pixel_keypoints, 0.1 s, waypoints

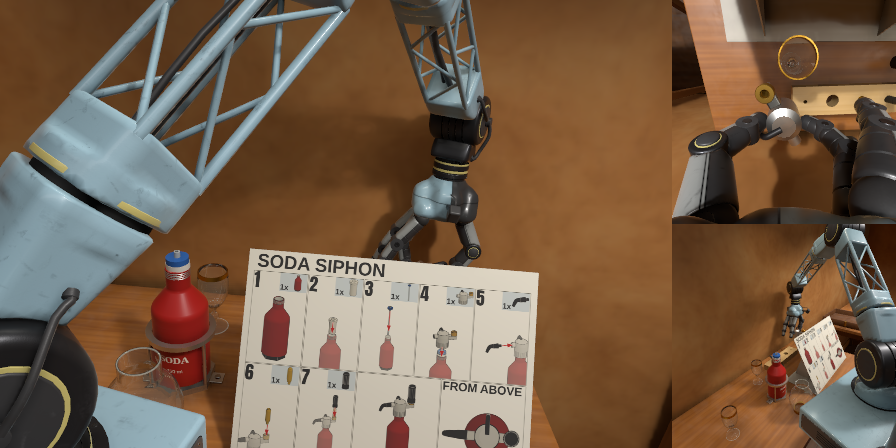R 175 83 960, -11 94 33, -99 -14 5, 41, tips 0 -33 175, 30 100 175, 0 31 178, -30 100 174. Camera 632, 7 -90 -43

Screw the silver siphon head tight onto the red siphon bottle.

R581439473584539472558536465t500521493i500498501m500468488r500497501
